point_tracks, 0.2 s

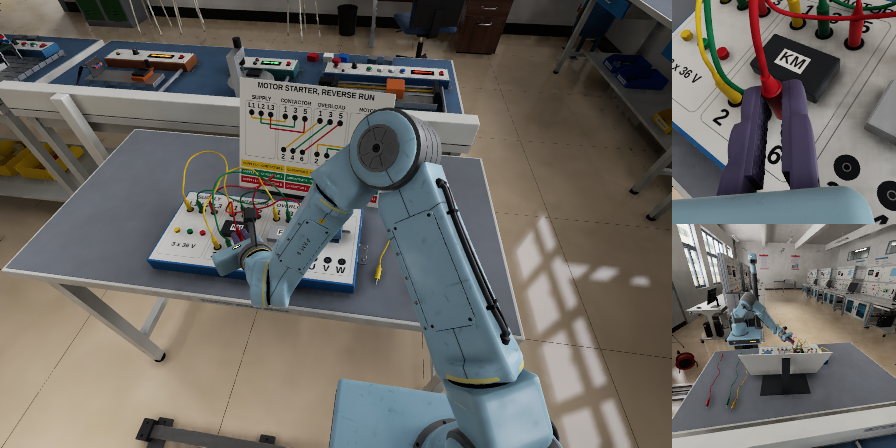R -214 25 730, -50 -44 75, 85 -40 34, 10. Base. Head 8 50. Camera 1479, 0 -64 -77
0: (258.1, 261.7, 0.641)
1: (234.7, 236.7, 0.725)
2: (247.4, 231.2, 0.735)
base: (0.000, 0.000, 0.000)
head: (0.140, 0.871)

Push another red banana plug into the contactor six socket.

0: (258.9, 264.6, 0.648)
1: (237.7, 238.6, 0.734)
2: (246.0, 235.0, 0.741)
